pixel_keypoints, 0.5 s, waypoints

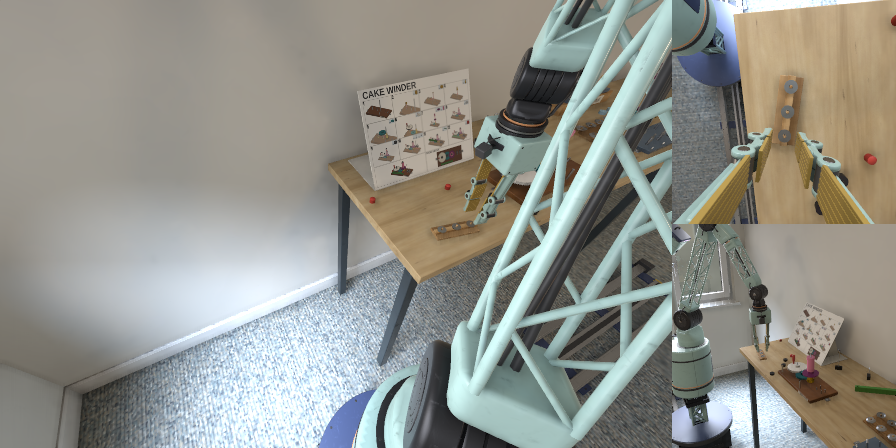R 378 -37 765, 1 68 74, -23 -71 66, 38. Base. Camera 608, 0 -68 -73

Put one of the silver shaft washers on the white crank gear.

R652441542641502537629480535 B500500500
